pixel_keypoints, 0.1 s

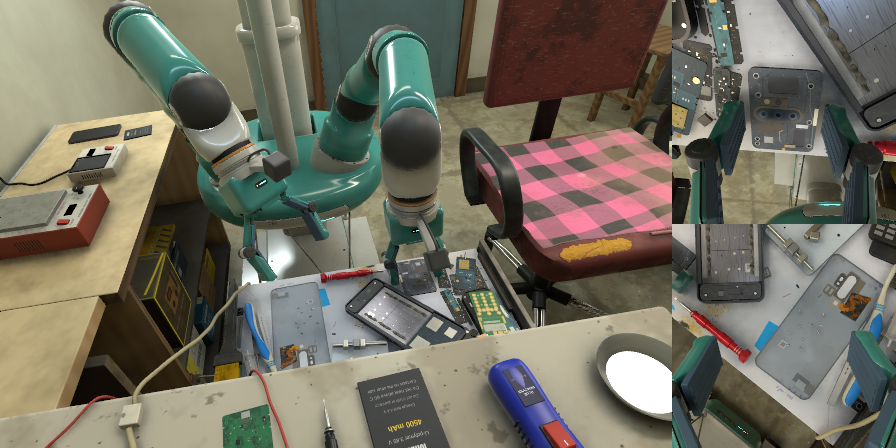R -54 44 562, 50 84 21, -67 53 -52, 87. L 122 71 631, 15 73 66, -98 20 0, 55. Camera 498, -9 -74 -66

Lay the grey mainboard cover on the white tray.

L575473496551570496604553496
